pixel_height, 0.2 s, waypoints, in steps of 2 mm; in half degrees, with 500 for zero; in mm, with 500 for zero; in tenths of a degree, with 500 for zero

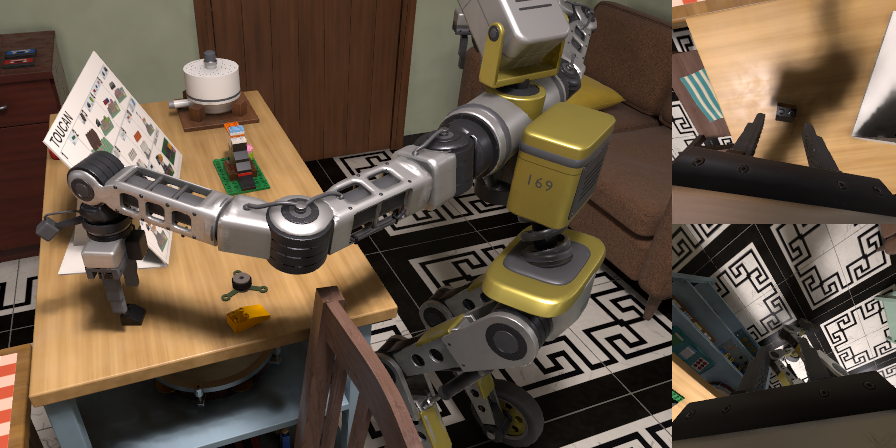R 337 483 1370, 0 100 0, 100 0 3, 42. L -319 627 697, 0 100 0, 3 0 100, 52. Base. Camera 1509, 1 57 82, 100 -2 0

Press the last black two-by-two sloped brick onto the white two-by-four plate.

L127301428500494500500 B500500500
